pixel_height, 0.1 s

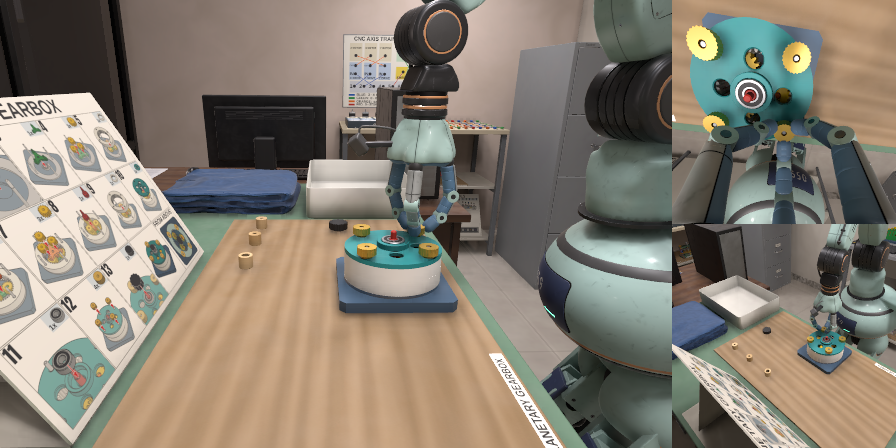R 119 196 605, 0 100 0, 35 0 94, 18, tips 0 -17 146, 15 9 145, -14 8 145. Base. Camera 288, 0 31 95, 100 -1 0

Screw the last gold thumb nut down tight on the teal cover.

R416222092500559500485t500505498i494497497m506496497 B500500500
